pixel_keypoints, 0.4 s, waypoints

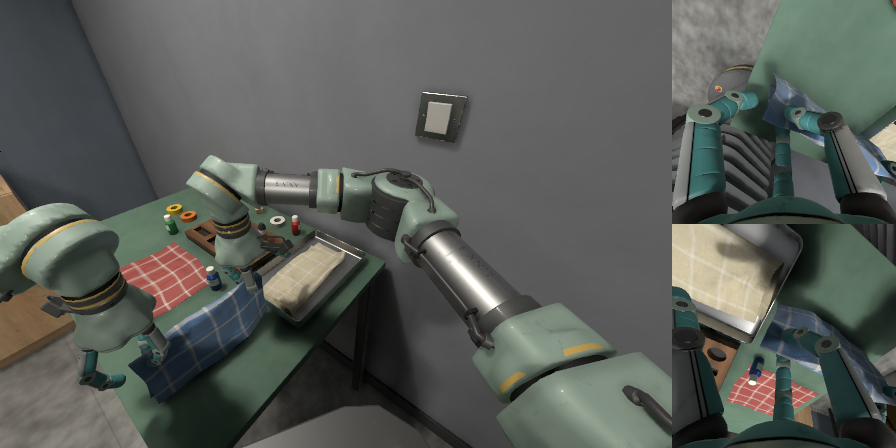R -179 128 555, 1 79 61, -60 49 -63, 64, tips 0 -103 135, 7 2 145, -9 4 146. L -310 218 427, -2 82 57, -39 -53 75, 23, tips 0 8 146, 35 -21 146, -7 -6 146. Base. Head -19 35. Camera 535, 0 -82 -57

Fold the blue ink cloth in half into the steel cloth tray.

R409491504433544498408572517t500501501i498500499m505498498 L288584502321647494319669521t500496498i500500500m504504498 B500500500
